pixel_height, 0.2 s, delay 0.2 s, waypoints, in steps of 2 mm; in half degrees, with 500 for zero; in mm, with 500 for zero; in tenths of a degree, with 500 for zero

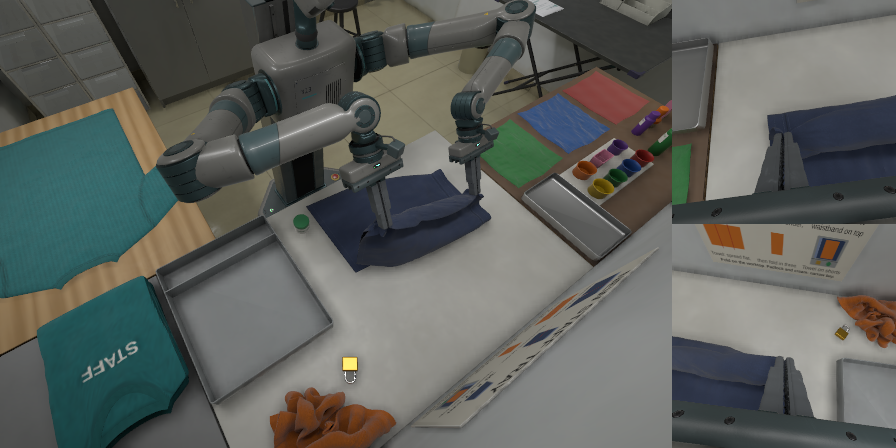R 119 656 407, 28 87 -41, -83 0 -56, 3. L 433 811 619, 29 85 -44, -83 0 -55, 3. Base. Camera 1715, 1 85 52, 100 -1 0

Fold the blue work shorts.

R383221530502500501497 L474189452500500500499 B407500500
